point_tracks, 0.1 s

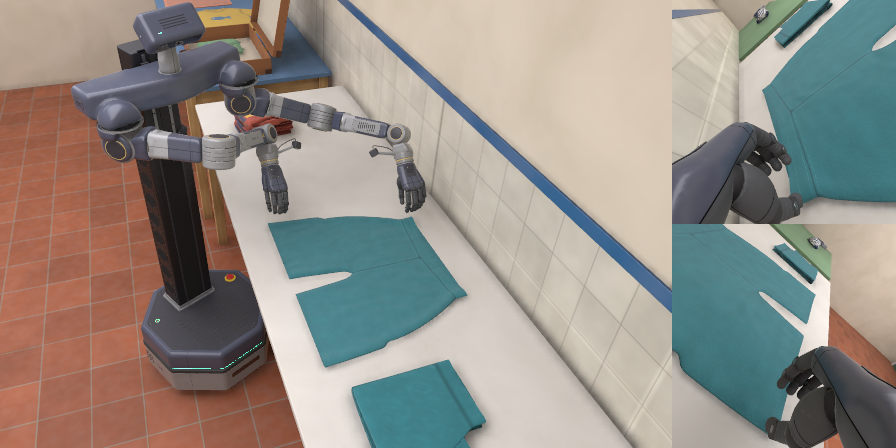R -182 -60 1932, 0 82 57, 33 54 -78, 35, tips 15 22 125, 21 72 125, 4 72 125, -13 73 122, -28 75 109. L 233 -64 1953, 1 83 56, -32 -53 79, 35, tips 15 -22 124, 21 -72 126, 4 -72 125, -12 -73 122, -27 -75 110. Base. Camera 1226, 1 -79 -62
0: (277.9, 173.3, 1.864)
1: (277.9, 200.6, 1.954)
2: (282.1, 209.2, 1.911)
3: (0.015, 0.022, 0.125)
4: (0.021, 0.072, 0.125)
5: (0.004, 0.072, 0.125)
6: (-0.013, 0.073, 0.122)
7: (-0.028, 0.075, 0.109)
10: (406.8, 172.4, 1.886)
11: (401.2, 199.8, 1.975)
12: (408.0, 208.0, 1.932)
13: (0.015, -0.022, 0.124)
14: (0.021, -0.072, 0.126)
15: (0.004, -0.072, 0.125)
16: (-0.012, -0.073, 0.122)
17: (-0.027, -0.075, 0.110)
base: (0.000, 0.000, 0.000)

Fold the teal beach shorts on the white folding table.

0: (278.2, 178.0, 1.874)
1: (278.1, 204.9, 1.964)
2: (282.3, 213.5, 1.922)
6: (-0.013, 0.073, 0.121)
10: (406.5, 176.2, 1.895)
11: (400.9, 203.3, 1.984)
12: (407.7, 211.6, 1.941)
14: (0.021, -0.072, 0.125)
